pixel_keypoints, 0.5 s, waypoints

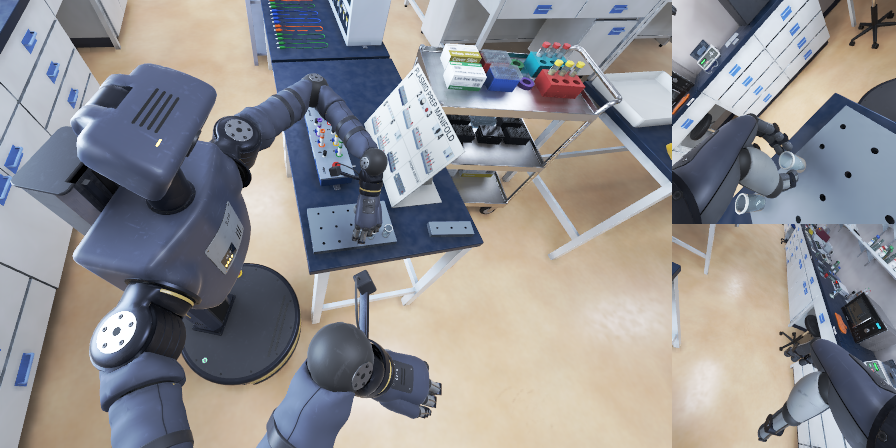R 92 253 506, -9 50 86, 98 20 -1, 96, tips 15 -12 123, 21 106 124, 4 106 125, -13 107 122, -28 104 102. L 65 22 913, -9 50 86, 2 -86 50, 28, tips 15 -25 124, 24 -67 125, 7 -69 125, -10 -40 66, -21 -39 60. Base. Camera 1663, 9 -50 -86

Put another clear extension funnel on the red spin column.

R575712500 L526480507520503502520519509t500495500i500506500m500507500r500500500l500500500 B500500499
